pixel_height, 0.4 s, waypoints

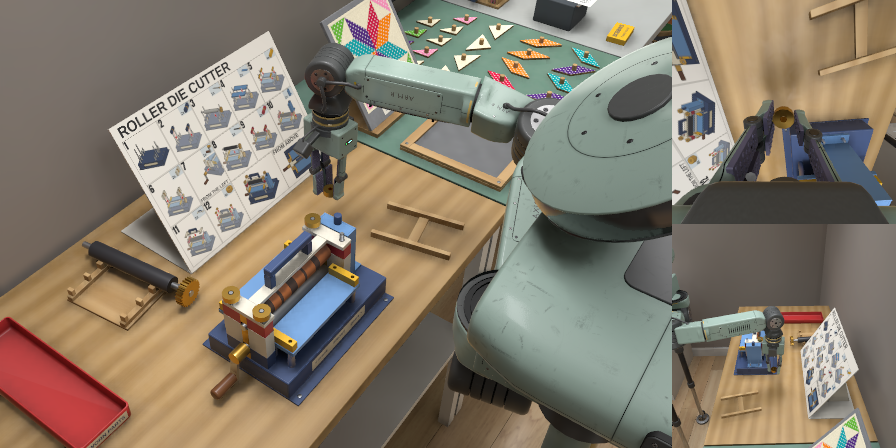R -4 905 1068, 0 100 -1, 76 -1 -65, 26. Base. Camera 1022, 0 68 73, 100 -1 0

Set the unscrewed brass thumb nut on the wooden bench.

R328207036501577500496 B500500500
